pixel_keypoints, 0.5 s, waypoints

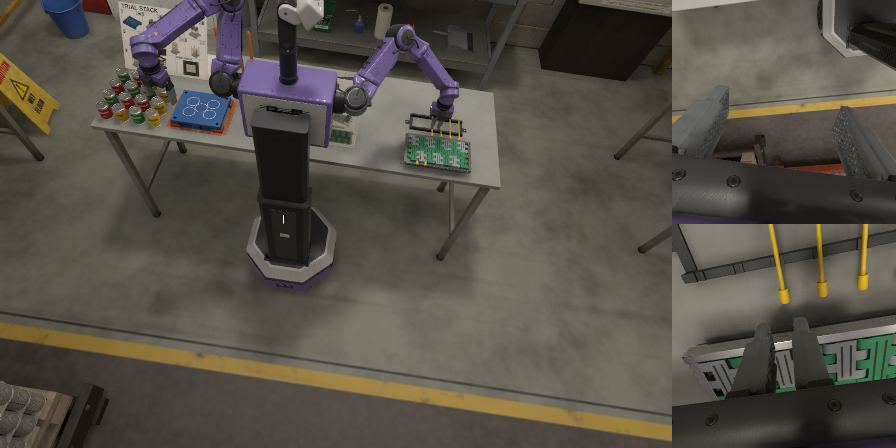R 462 -455 1961, -7 51 86, 99 15 0, 20. L -651 -478 1582, -7 50 86, 91 39 -15, 94. Base. Camera 1525, 7 -50 -86

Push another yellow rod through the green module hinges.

R601343533590368531598370531 L316269500 B500500500
